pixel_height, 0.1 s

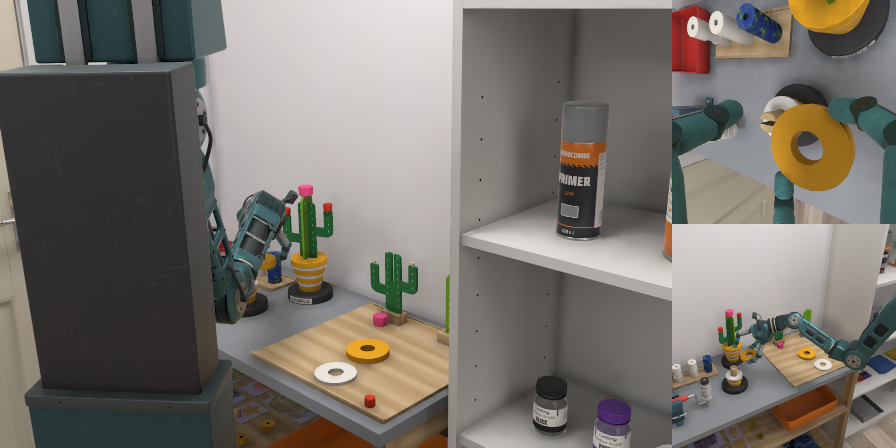R -194 565 1635, -13 81 58, 18 59 -78, 80, tips 0 -46 152, 43 25 153, -43 25 153. Base. Camera 724, -1 30 95, 100 3 0

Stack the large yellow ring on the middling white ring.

R244246153500494500485t500500500i484491497m518490497 B500500500
